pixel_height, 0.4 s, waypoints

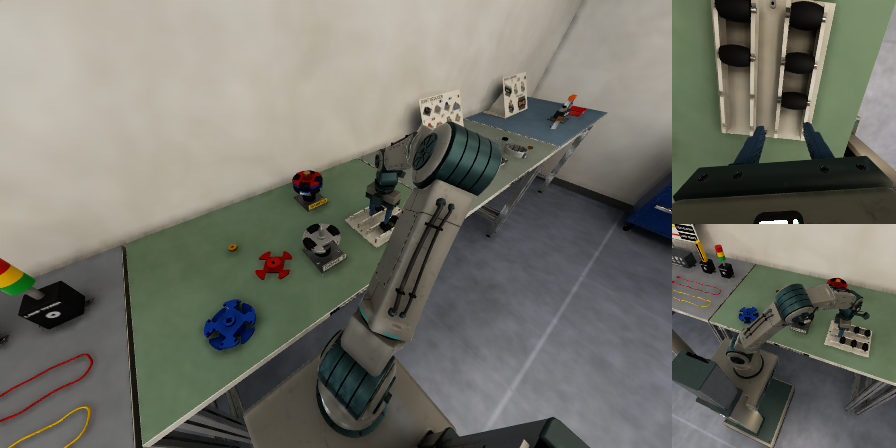R 160 547 623, 0 100 1, 74 1 -67, 54. Base. Camera 634, 0 69 73, 100 0 0

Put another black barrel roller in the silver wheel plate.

R386218064500521500500 B500500500
